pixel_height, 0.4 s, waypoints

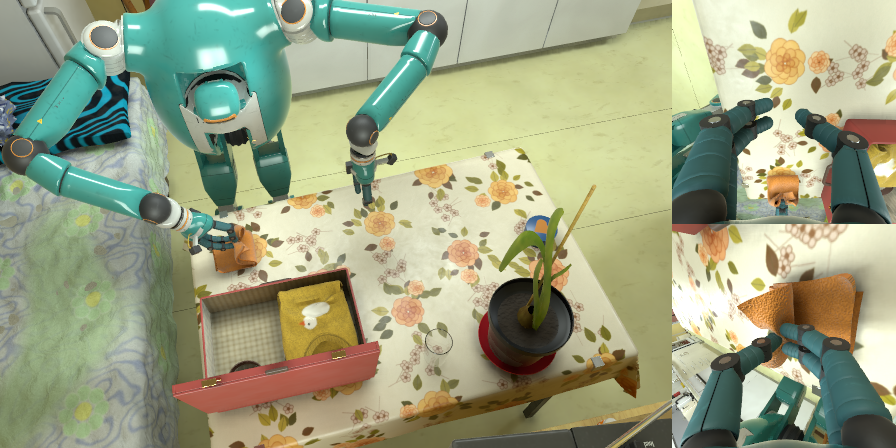R -344 1222 756, 58 81 10, -80 58 -15, 0, tips 0 -11 145, 12 4 145, -12 5 145. L 12 1144 837, 1 100 -1, 18 -2 -98, 24, tips 0 21 146, 12 -20 147, -12 -20 147. Base. Camera 1290, -4 84 55, 100 5 0

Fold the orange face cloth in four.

R227244051501500496500t500529482i500479488m500481489 Lt500500500i500500500m500500500 B500500500
